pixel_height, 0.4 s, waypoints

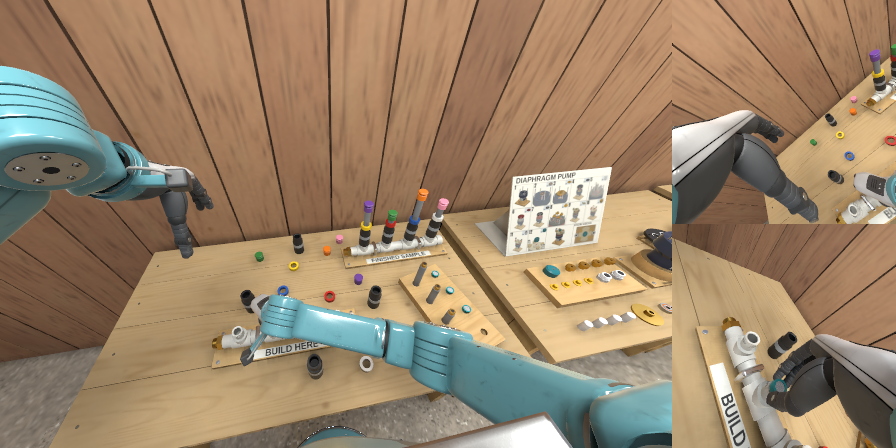R -178 605 260, 0 100 0, -64 0 77, 16, tips 16 28 124, 22 59 125, 4 59 125. L -239 262 282, 0 100 0, 17 0 -98, 96, tips 15 12 123, 21 -106 124, 4 -106 125. Base. Camera 702, 0 68 73, 100 0 0

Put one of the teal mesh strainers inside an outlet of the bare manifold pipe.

R268321102500503500505t500497500i500503501m500502500 L196224439 B500500500
